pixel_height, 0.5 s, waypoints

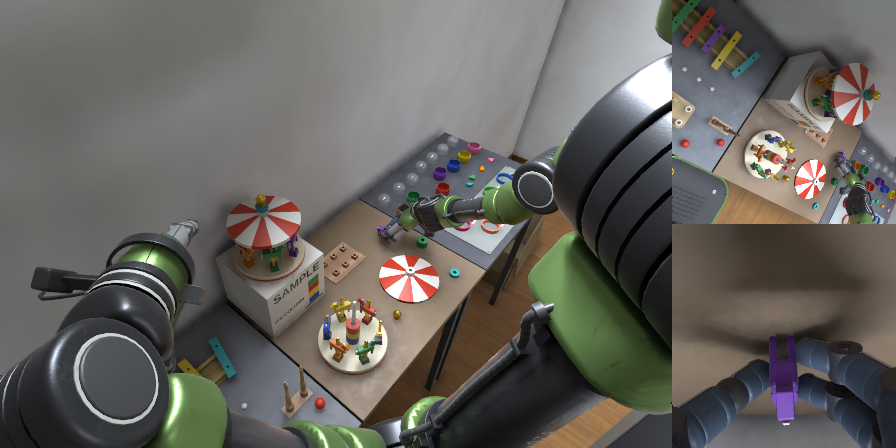R 154 911 905, -55 80 22, -37 0 -93, 11, tips 0 -15 145, 12 14 146, -12 13 147. L -175 372 276, -20 81 55, 16 -52 84, 126, tips 0 75 145, 12 -74 147, -12 -74 147. Base. Camera 934, 0 70 72, 100 0 0

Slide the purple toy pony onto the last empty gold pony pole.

R386231023500500499489t500508497i500494498m500493498 L173292562 B500500500
